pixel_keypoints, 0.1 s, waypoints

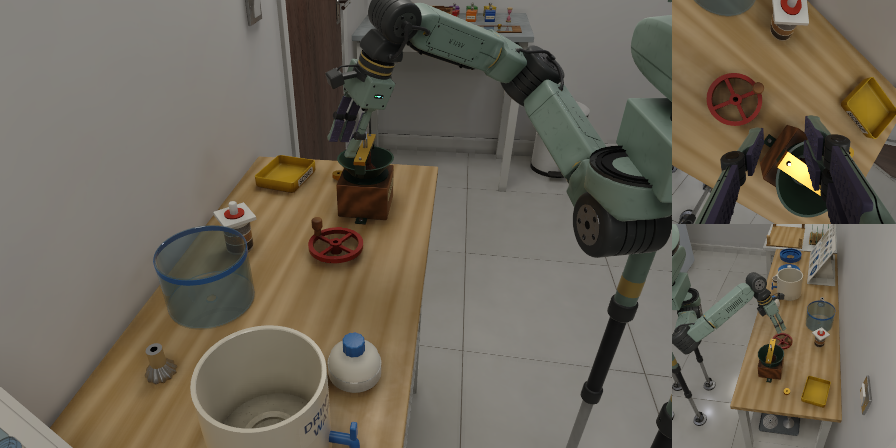R 20 -160 1006, -31 74 60, -40 -67 62, 41. Base. Camera 623, -5 -84 -55

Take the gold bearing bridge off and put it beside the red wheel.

R529267527527363530506346518 B500500500
